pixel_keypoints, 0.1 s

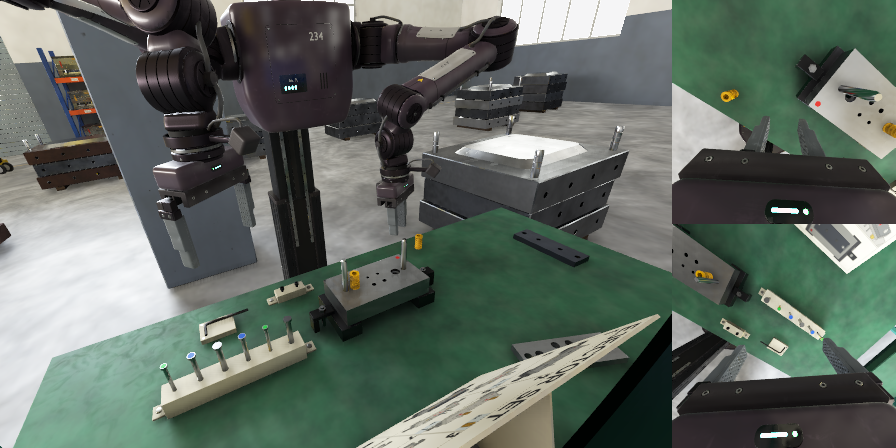R -167 19 451, 7 89 45, -41 44 -80, 110. L 154 5 761, 13 90 41, -55 41 -73, 40. Base. Camera 481, -7 -89 -45

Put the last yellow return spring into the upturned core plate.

R365398501414489501351553500 L564432529564507527566491535 B500500500
